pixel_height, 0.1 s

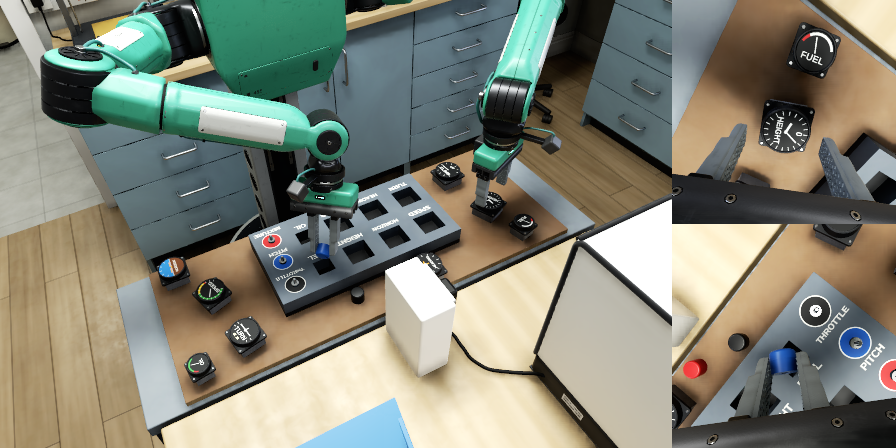R -74 700 635, -9 95 -31, -96 0 27, 25. L 263 731 795, 0 100 0, -66 0 -75, 72. Base. Camera 810, -5 71 70, 100 7 0

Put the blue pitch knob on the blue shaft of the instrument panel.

R322237101480482504476 L491188079 B500500500
